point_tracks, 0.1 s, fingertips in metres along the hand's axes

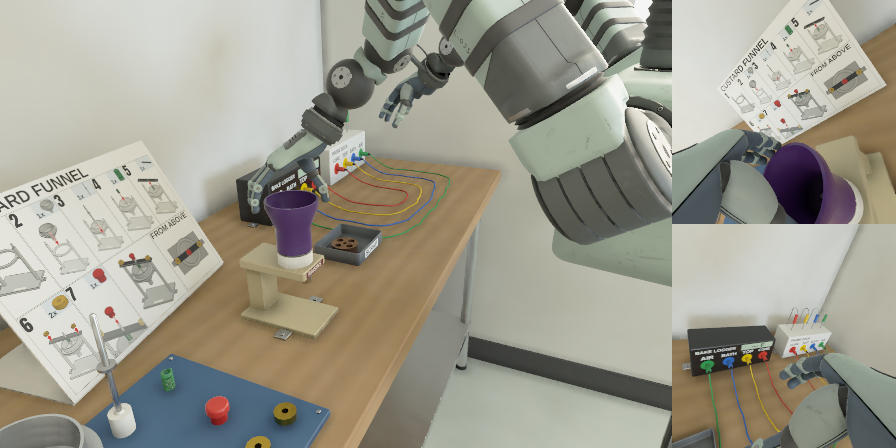R 117 -225 1022, -47 84 27, -17 -39 91, 73, tips 13 -3 104, 20 82 105, 5 82 105, -8 34 55. L -72 -36 755, 3 92 40, 98 -10 15, 81, tips 13 16 100, 18 -94 102, 3 -94 102, -11 -95 100. Base. Camera 1289, -3 -91 -40
0: (418.8, 65.9, 0.989)
1: (395.7, 122.2, 0.980)
2: (383.9, 114.0, 1.064)
3 thumb: (0.013, -0.003, 0.104)
4 index: (0.020, 0.082, 0.105)
5 middle: (0.005, 0.082, 0.105)
6 ring: (-0.008, 0.034, 0.055)
10: (284.0, 124.7, 0.707)
11: (320.8, 197.7, 0.763)
12: (257.2, 203.4, 0.747)
13 thumb: (0.013, 0.016, 0.100)
14 index: (0.018, -0.094, 0.102)
15 middle: (0.003, -0.094, 0.102)
16 ring: (-0.011, -0.095, 0.100)
base: (0.000, 0.000, 0.000)

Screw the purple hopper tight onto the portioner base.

0: (418.6, 66.0, 0.989)
1: (395.6, 122.3, 0.980)
2: (383.8, 114.1, 1.064)
3 thumb: (0.013, -0.004, 0.104)
4 index: (0.020, 0.081, 0.105)
6 ring: (-0.008, 0.034, 0.056)
10: (283.0, 127.2, 0.708)
11: (317.1, 196.6, 0.777)
12: (258.3, 209.0, 0.735)
13 thumb: (0.013, 0.011, 0.102)
14 index: (0.018, -0.089, 0.104)
15 middle: (0.003, -0.092, 0.103)
16 ring: (-0.011, -0.093, 0.101)
